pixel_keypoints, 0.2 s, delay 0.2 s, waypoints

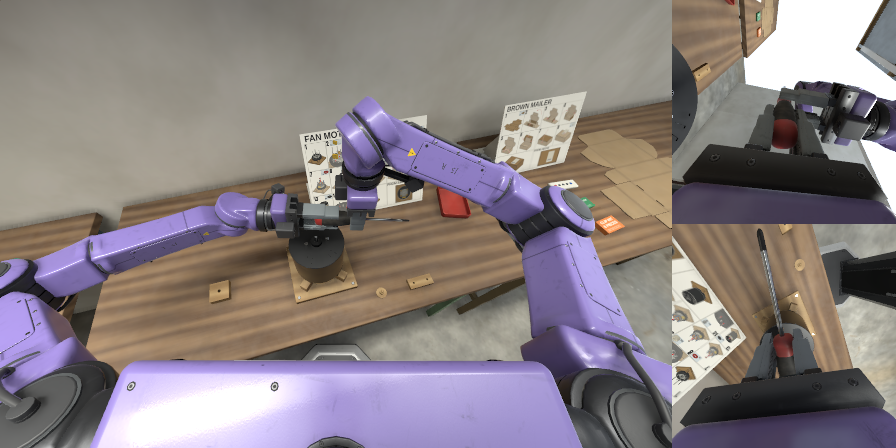R 44 -12 504, 0 55 84, -2 84 -55, 27. L -7 -13 504, 100 3 4, 5 -54 -84, 29. Base. Head 0 57. Camera 719, 0 -54 -84

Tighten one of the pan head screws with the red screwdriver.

R525431498519472508520510488 L440486500496485525496494477 B500500500 E500499
